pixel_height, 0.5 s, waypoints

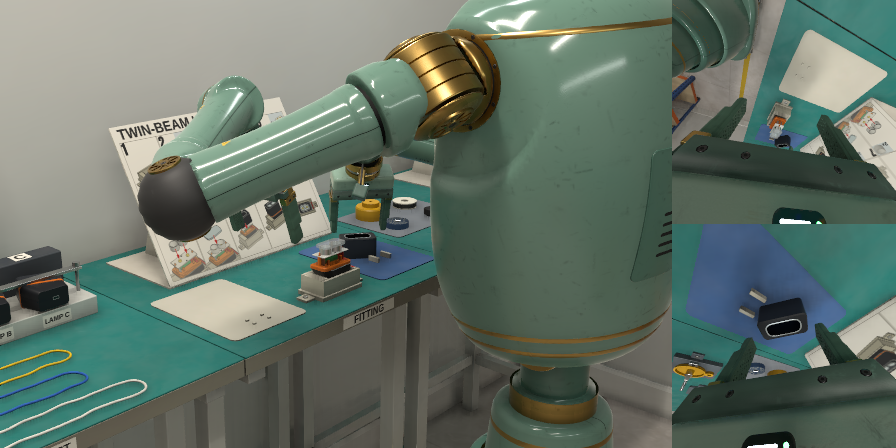R 42 539 1683, -5 94 34, -99 0 -15, 83. L -106 435 1340, 19 93 30, -84 0 54, 99. Base. Camera 605, 0 31 95, 100 0 0

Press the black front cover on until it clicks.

R357238035 L265227170 B500500500
